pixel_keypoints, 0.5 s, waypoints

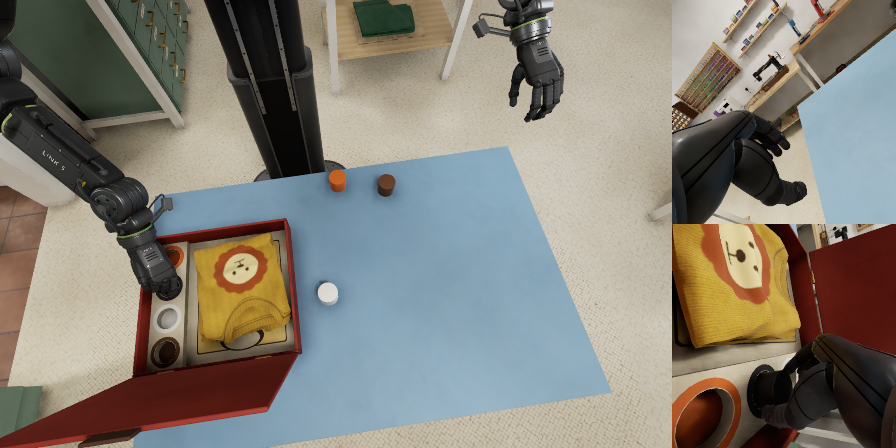R -357 126 709, -27 63 73, 68 66 -31, 23, tips 13 14 104, 12 62 105, 5 38 52, -8 35 47, -18 35 43. L 361 -224 658, 12 61 78, -29 -73 62, 40, tips 12 -13 104, 18 -66 105, 3 -66 105, -10 -66 102, -23 -68 92. Base. Camera 1529, -4 -40 -91

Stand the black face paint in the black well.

R324540505327582501334596508t501515497i502485497m500500500r500499501l500500500 L706231500675316497693337503t500501500i500500500m500499500r500500500l500500501 B500499500
